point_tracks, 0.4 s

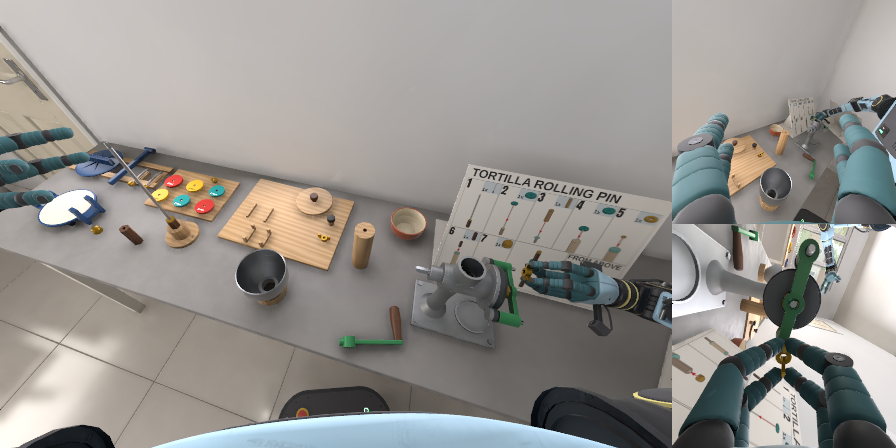R 423 107 534, -96 -22 17, -8 -38 -92, 0, tips 19 -7 131, 19 8 131, -19 6 130, -19 -9 130. L -370 -80 326, 91 -27 30, 40 54 -74, 112, tips 19 66 131, 19 -66 131, -19 -66 131, -19 66 131. Base. Camera 1441, 0 -61 -79
0: (598.8, 288.6, 0.513)
1: (531.3, 274.2, 0.543)
2: (537.4, 272.4, 0.525)
3: (0.019, -0.007, 0.131)
4: (0.019, 0.008, 0.131)
5: (-0.019, 0.006, 0.130)
6: (-0.019, -0.009, 0.130)
10: (-80.7, 181.9, 0.290)
11: (23.7, 182.5, 0.277)
12: (68.9, 145.1, 0.375)
13: (0.019, 0.066, 0.131)
14: (0.019, -0.066, 0.131)
15: (-0.019, -0.066, 0.131)
16: (-0.019, 0.066, 0.131)
base: (0.000, 0.000, 0.000)

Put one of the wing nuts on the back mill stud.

0: (596.9, 288.7, 0.515)
1: (529.8, 274.4, 0.545)
2: (535.9, 272.4, 0.527)
3: (0.019, 0.008, 0.123)
4: (0.020, -0.014, 0.119)
5: (-0.018, -0.014, 0.119)
6: (-0.018, 0.012, 0.119)
10: (-80.9, 182.1, 0.290)
11: (23.3, 182.7, 0.277)
12: (68.6, 145.3, 0.374)
